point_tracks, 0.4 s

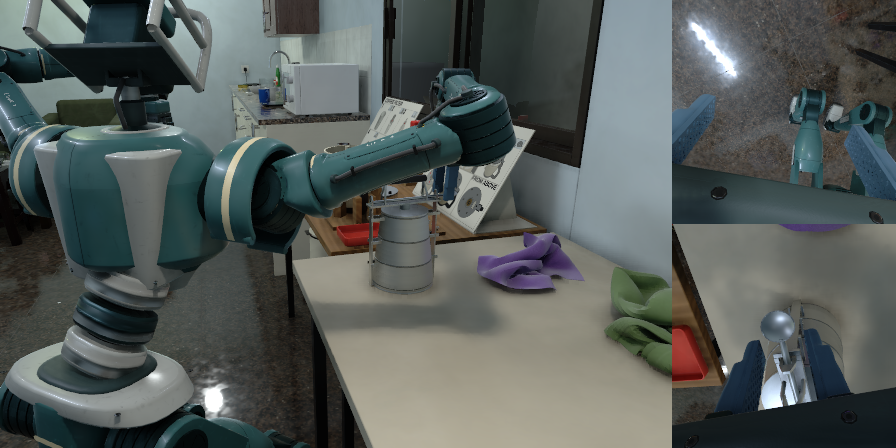R 218 -68 1022, -2 91 42, 30 40 -86, 34. L -456 -181 1244, 1 95 32, 91 12 -40, 110. Base. Camera 455, -1 -95 -32
0: (448.8, 131.5, 0.972)
1: (435.9, 185.1, 1.046)
2: (448.9, 194.3, 0.999)
10: (144.2, 100.1, 1.205)
11: (171.2, 151.6, 1.218)
12: (131.2, 148.2, 1.270)
base: (0.000, 0.000, 0.000)

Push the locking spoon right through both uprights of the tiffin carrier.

0: (456.7, 131.9, 0.978)
1: (443.3, 185.2, 1.051)
2: (456.6, 194.4, 1.004)
10: (144.2, 100.2, 1.205)
11: (171.2, 151.6, 1.218)
12: (131.3, 148.3, 1.270)
